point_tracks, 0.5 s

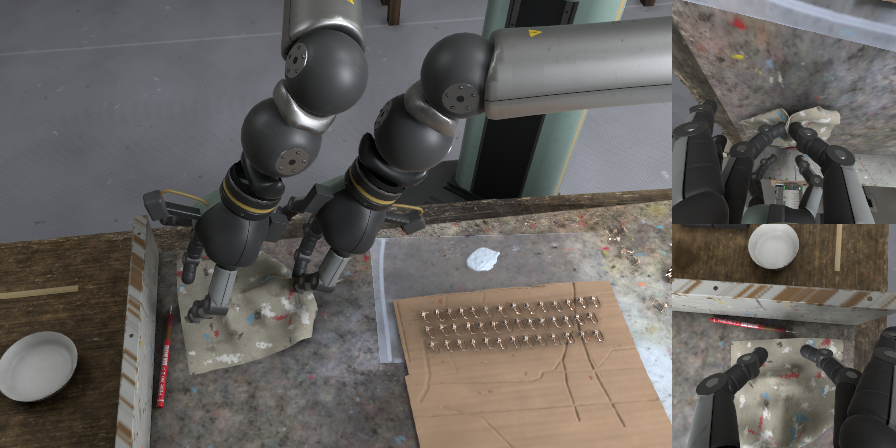R -162 77 779, -47 68 56, -29 -72 64, 37, tips 0 -28 145, 23 102 129, 0 27 147, -23 102 129. L -39 56 802, -49 62 61, 15 75 -64, 0, tips 0 14 146, 23 -81 144, 0 -3 148, -23 -77 145. Camera 716, 0 -66 -75
0: (234.2, 217.9, 0.712)
1: (197.3, 310.0, 0.760)
2: (189.5, 271.0, 0.797)
3: (0.000, -0.028, 0.145)
4: (0.023, 0.102, 0.129)
5: (0.000, 0.027, 0.147)
6: (-0.023, 0.102, 0.129)
10: (353.4, 205.7, 0.729)
11: (302.6, 277.4, 0.796)
12: (300.6, 263.9, 0.809)
13: (0.000, 0.014, 0.146)
14: (0.023, -0.081, 0.144)
15: (0.000, -0.003, 0.148)
16: (-0.023, -0.077, 0.145)

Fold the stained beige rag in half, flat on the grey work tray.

0: (232.9, 213.2, 0.706)
1: (195.8, 306.2, 0.754)
2: (188.0, 267.4, 0.790)
4: (0.023, 0.102, 0.130)
5: (0.000, 0.026, 0.147)
6: (-0.023, 0.102, 0.130)
10: (353.3, 200.1, 0.720)
11: (302.0, 273.1, 0.787)
12: (300.0, 259.6, 0.800)
13: (0.000, -0.001, 0.140)
14: (0.023, -0.078, 0.145)
15: (0.000, 0.016, 0.138)
16: (-0.023, -0.078, 0.145)
